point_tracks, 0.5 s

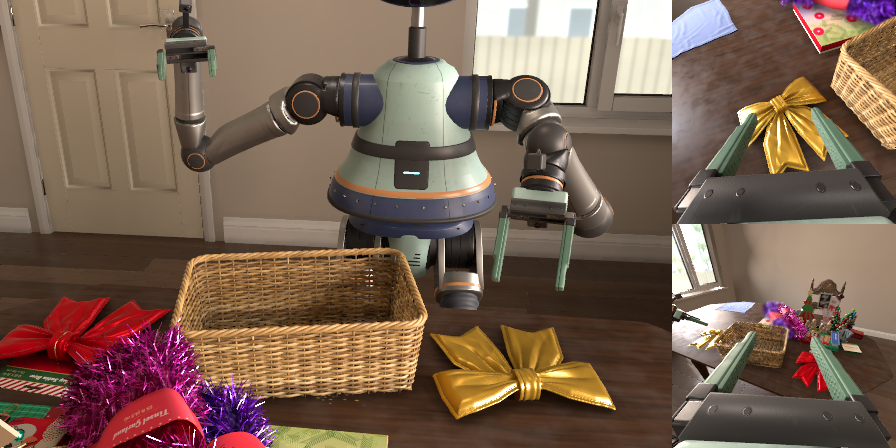R -274 -280 1257, 18 55 -81, -98 10 -15, 80. L 285 79 1012, -24 91 -34, -93 -12 34, 80. Camera 618, -1 -92 -39
0: (185.7, 48.7, 1.354)
1: (213.5, 69.1, 1.264)
2: (158.3, 72.8, 1.249)
10: (538.0, 203.6, 1.054)
11: (492.8, 271.4, 1.030)
12: (562.1, 281.1, 0.995)

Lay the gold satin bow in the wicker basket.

0: (185.6, 48.7, 1.354)
1: (213.4, 69.1, 1.264)
2: (158.2, 72.9, 1.249)
10: (530.0, 242.9, 1.031)
11: (491.5, 319.1, 1.013)
12: (561.5, 325.7, 0.995)
